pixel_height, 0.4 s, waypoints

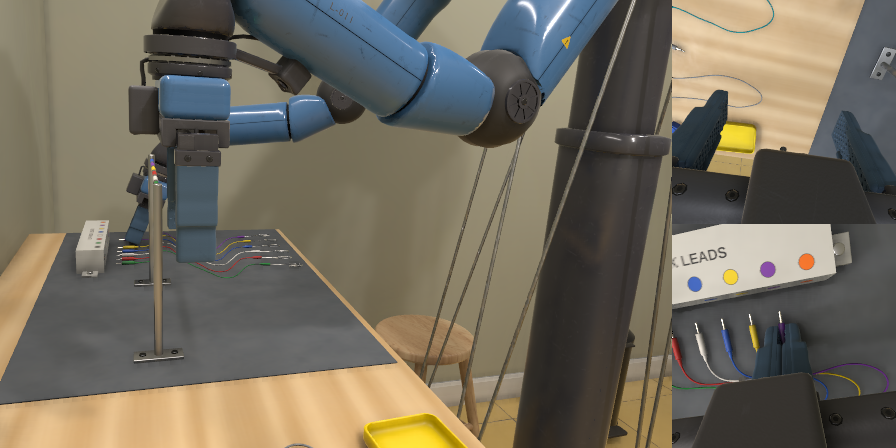R -375 300 1072, -35 93 -12, -32 0 95, 5. L -115 120 459, 0 100 0, -33 0 94, 94. Base. Camera 319, 1 23 97, 100 -6 0

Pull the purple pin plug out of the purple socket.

R133235019500500500515 L188228199 B500500500
